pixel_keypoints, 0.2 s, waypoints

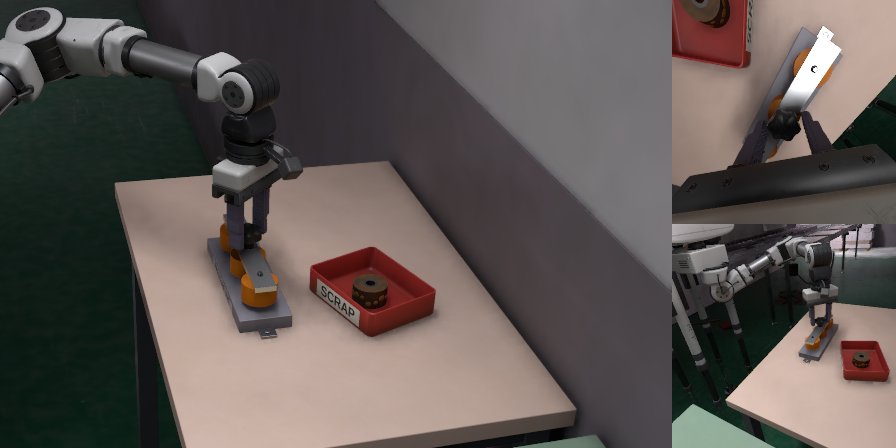R -126 12 1613, -4 88 47, -51 39 -77, 48. Camera 882, 5 -88 -48

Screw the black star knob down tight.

R412398500415494502408528497
